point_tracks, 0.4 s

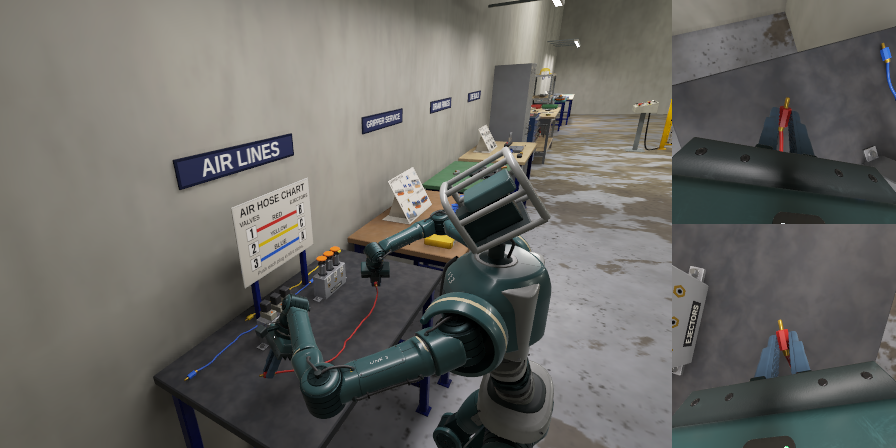R 165 243 1510, 11 66 74, 99 -3 -12, 15. L -191 420 1046, -37 92 13, -47 -31 83, 15. Base. Camera 1726, -5 -93 -36
0: (374.1, 265.2, 1.422)
1: (370.8, 282.1, 1.513)
2: (379.2, 282.0, 1.508)
10: (283.1, 333.1, 1.031)
11: (266.2, 366.3, 1.061)
12: (270.1, 374.0, 1.032)
base: (0.000, 0.000, 0.000)

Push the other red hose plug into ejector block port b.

0: (373.2, 255.5, 1.414)
1: (367.9, 273.5, 1.502)
2: (372.7, 272.7, 1.505)
10: (290.2, 314.2, 1.051)
11: (274.2, 345.1, 1.089)
12: (274.6, 349.7, 1.071)
